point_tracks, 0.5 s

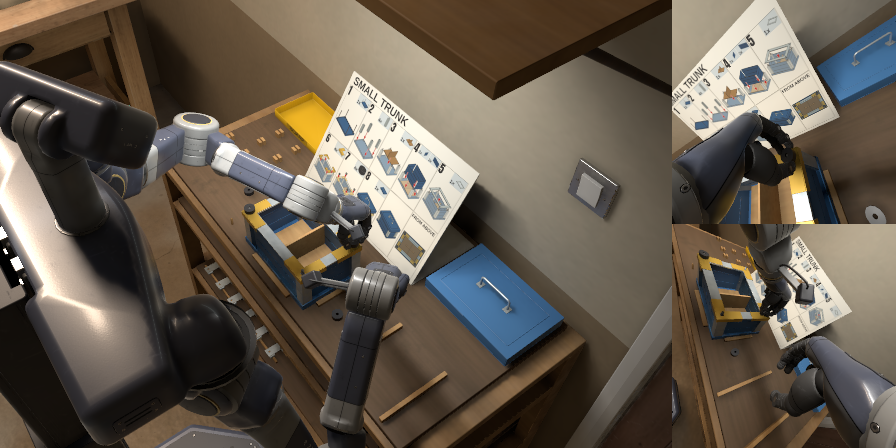R 67 149 1195, 0 65 76, 25 -74 63, 34, tips 15 22 124, 23 71 126, 7 72 125, -10 40 66, -21 39 59. L 36 34 1400, 0 65 76, -69 55 -47, 15, tips 15 -31 125, 25 -62 126, 6 -61 125, -10 -40 65, -21 -39 58. Base. Camera 1222, 0 -65 -76
0: (375.1, 265.7, 1.104)
1: (368.9, 317.8, 1.178)
2: (375.3, 293.6, 1.212)
3: (0.015, 0.022, 0.124)
4: (0.023, 0.071, 0.126)
5: (0.007, 0.072, 0.125)
6: (-0.010, 0.040, 0.066)
7: (-0.021, 0.039, 0.059)
10: (352.9, 200.5, 1.309)
11: (346.1, 243.6, 1.391)
12: (357.5, 234.3, 1.408)
13: (0.015, -0.031, 0.125)
14: (0.025, -0.062, 0.126)
15: (0.006, -0.061, 0.125)
16: (-0.010, -0.040, 0.065)
17: (-0.021, -0.039, 0.058)
base: (0.000, 0.000, 0.000)

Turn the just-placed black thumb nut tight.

0: (375.1, 265.8, 1.103)
1: (368.9, 318.1, 1.178)
2: (375.3, 293.6, 1.212)
3: (0.015, 0.022, 0.125)
6: (-0.010, 0.040, 0.065)
7: (-0.022, 0.039, 0.059)
10: (351.5, 200.0, 1.309)
11: (346.1, 240.1, 1.397)
12: (354.7, 236.7, 1.403)
13: (0.019, -0.066, 0.109)
14: (0.020, -0.041, 0.118)
15: (0.005, -0.046, 0.118)
16: (-0.010, -0.040, 0.059)
17: (-0.021, -0.039, 0.055)
